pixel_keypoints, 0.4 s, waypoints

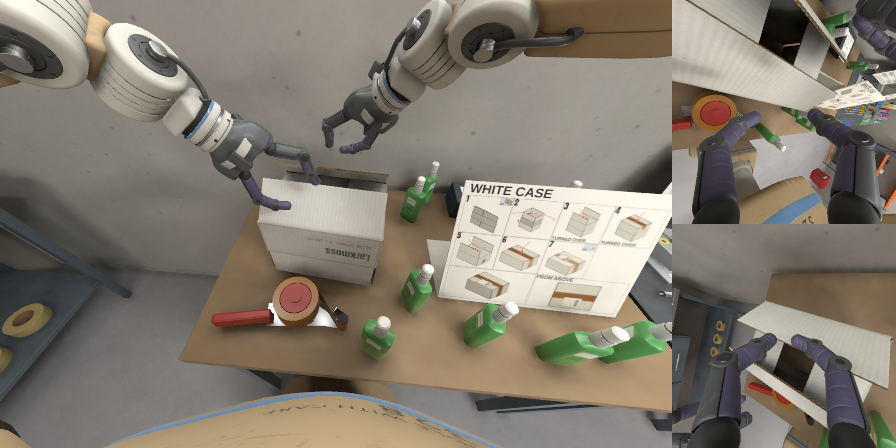R 4 -164 466, -49 19 85, 87 21 45, 16, tips 0 -17 146, 0 16 147. L -68 -58 401, 58 41 70, 76 -57 -30, 55, tips 0 36 146, 0 -35 147. Base. Head 4 48. Camera 564, 0 -66 -75

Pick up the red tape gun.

R537328500493376497509387503t500501500i500501501 L394415532466446555444502472t500501500i500499500 B500500500
